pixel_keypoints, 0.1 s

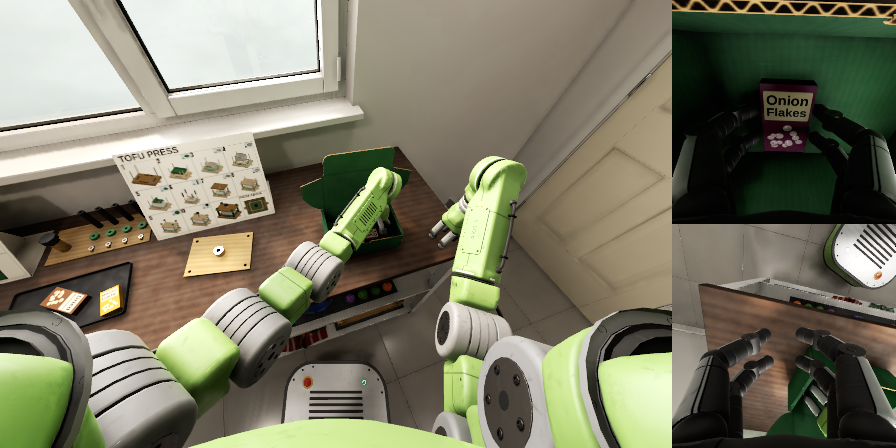R 319 38 687, -2 51 86, -85 44 -28, 27, tips 18 -21 147, 18 21 147, -18 21 146, -18 -21 147. L 121 12 851, -3 47 88, -98 17 -12, 60, tips 19 39 146, 18 -36 146, -18 -37 146, -18 39 147. Base. Head 0 54. Camera 718, 0 -59 -81

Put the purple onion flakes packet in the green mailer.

R627484500613511502600524498t500500501i500500500m500500500r500500500 L539470471521500474544494476t500500500i500498501m500498500r500500500 B500500500
